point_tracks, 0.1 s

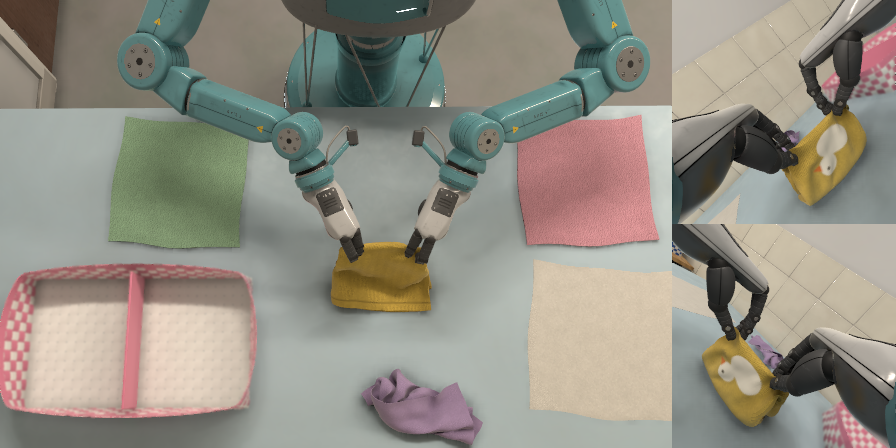R 31 43 1173, 24 60 76, 30 70 -65, 0, tips 16 38 125, 20 52 126, 6 51 126. L 134 44 1174, -24 61 76, 30 -70 65, 0, tips 16 -38 125, 21 -54 126, 2 -52 125. Base. Camera 2042, 0 -23 -97
0: (336.4, 204.4, 1.082)
1: (351.4, 243.7, 1.180)
2: (355.1, 252.1, 1.167)
3: (0.016, 0.038, 0.125)
4: (0.020, 0.052, 0.126)
5: (0.006, 0.051, 0.126)
10: (437.4, 204.9, 1.083)
11: (414.3, 244.2, 1.180)
12: (411.6, 252.8, 1.167)
13: (0.016, -0.038, 0.125)
14: (0.021, -0.054, 0.126)
15: (0.002, -0.052, 0.125)
base: (0.000, 0.000, 0.000)

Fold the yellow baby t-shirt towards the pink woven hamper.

0: (336.4, 198.9, 1.106)
1: (351.1, 237.1, 1.204)
2: (354.8, 245.3, 1.191)
3: (0.019, 0.072, 0.109)
4: (0.019, 0.031, 0.115)
5: (0.005, 0.038, 0.119)
10: (434.7, 199.1, 1.106)
11: (412.2, 237.4, 1.204)
12: (409.6, 245.7, 1.192)
13: (0.019, -0.071, 0.108)
14: (0.019, -0.031, 0.115)
15: (0.005, -0.041, 0.119)
